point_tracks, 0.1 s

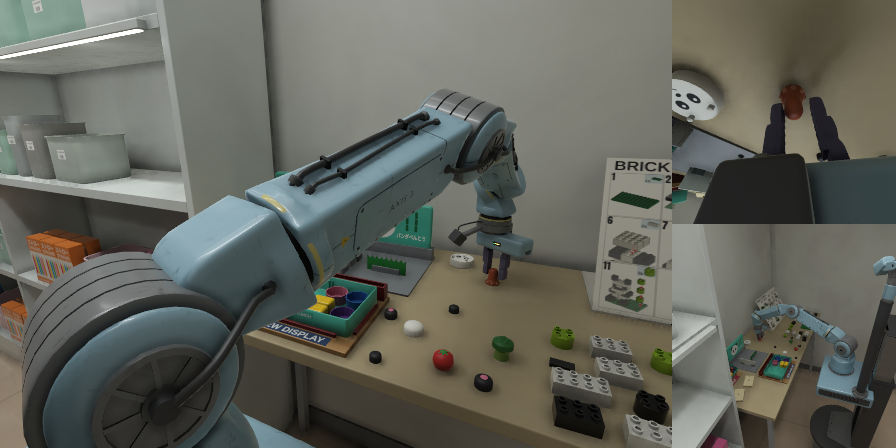R 334 97 789, 3 95 30, 53 24 -81, 26. Base. Camera 367, -3 -95 -30
0: (494.4, 214.5, 0.753)
1: (479.4, 264.0, 0.808)
2: (498.0, 271.2, 0.770)
base: (0.000, 0.000, 0.000)

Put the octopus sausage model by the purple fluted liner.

0: (494.7, 214.7, 0.753)
1: (482.3, 265.2, 0.802)
2: (495.2, 270.3, 0.776)
